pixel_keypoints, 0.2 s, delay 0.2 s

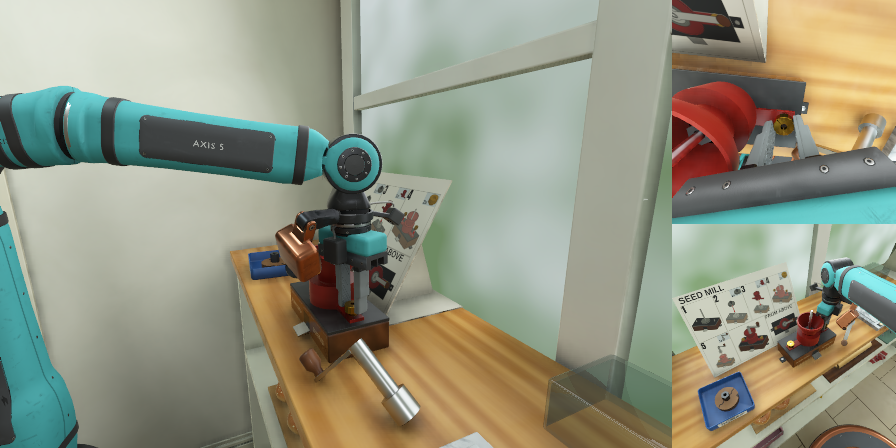R 27 127 570, 3 98 22, 66 14 -74, 27. Camera 334, -3 -98 -22

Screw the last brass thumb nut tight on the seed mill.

R515508501498613481535615525
